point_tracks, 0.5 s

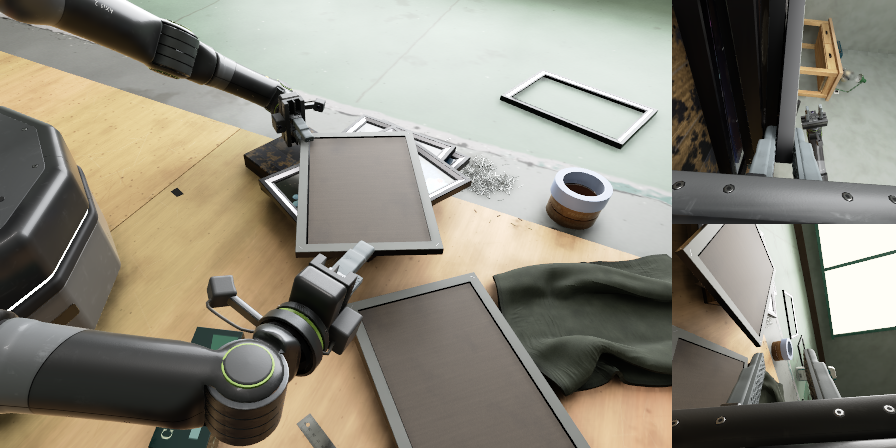R 25 52 530, 49 -43 76, 24 -77 -59, 40. L -60 -175 940, 40 64 -65, 0 -71 -70, 15. Camera 647, 0 -71 -70
0: (301.4, 326.5, 0.438)
1: (349.3, 283.3, 0.547)
2: (362.7, 247.6, 0.512)
10: (288.2, 113.6, 1.018)
11: (306.6, 133.9, 0.928)
12: (307.4, 147.6, 0.952)

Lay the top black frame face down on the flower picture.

0: (301.5, 326.5, 0.438)
1: (349.3, 283.2, 0.548)
2: (362.7, 247.5, 0.512)
10: (288.1, 114.0, 1.018)
11: (306.8, 131.1, 0.923)
12: (307.9, 150.7, 0.958)
